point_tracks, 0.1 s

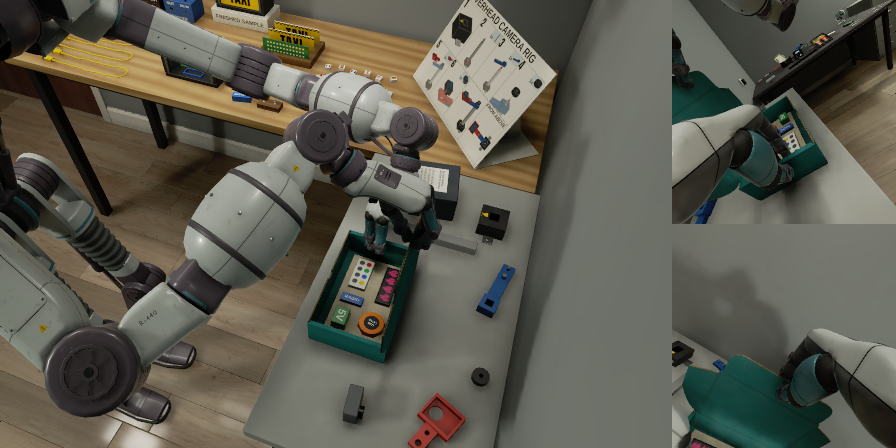R 134 17 941, 25 68 69, 90 10 -43, 1, tips 22 48 154, 30 69 155, 6 70 155. L 91 35 1188, -6 75 66, 34 -61 72, 8, tips 21 -43 154, 30 -72 155, 6 -72 155. Base. Camera 1008, 0 -63 -78
0: (399.8, 182.4, 0.858)
1: (405.8, 232.3, 0.945)
2: (417.3, 233.6, 0.936)
3: (0.022, 0.048, 0.154)
4: (0.030, 0.069, 0.155)
5: (0.006, 0.070, 0.155)
10: (382.6, 196.3, 1.109)
11: (378.0, 234.7, 1.198)
12: (374.3, 242.8, 1.178)
13: (0.021, -0.043, 0.154)
14: (0.030, -0.072, 0.155)
15: (0.006, -0.072, 0.155)
base: (0.000, 0.000, 0.000)

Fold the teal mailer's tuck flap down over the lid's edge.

0: (399.7, 182.7, 0.859)
1: (406.0, 232.6, 0.946)
2: (416.9, 233.8, 0.937)
3: (0.023, 0.064, 0.149)
4: (0.030, 0.062, 0.152)
5: (0.006, 0.064, 0.153)
10: (382.6, 196.5, 1.109)
11: (377.4, 236.1, 1.195)
12: (374.9, 241.8, 1.181)
13: (0.021, -0.045, 0.153)
14: (0.030, -0.067, 0.155)
15: (0.006, -0.068, 0.155)
